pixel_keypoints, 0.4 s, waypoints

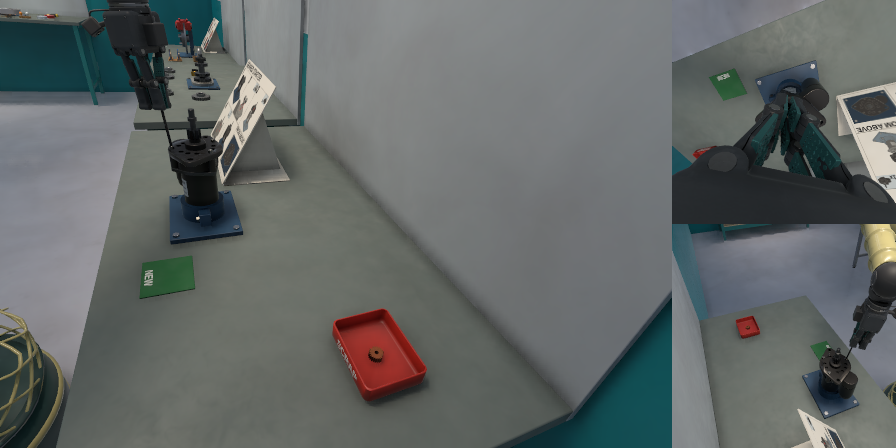R -353 -240 684, 1 86 50, 21 -50 84, 4. Base. Camera 464, 9 -84 -53

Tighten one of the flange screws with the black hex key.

R304210499317316504323313496 B500500500
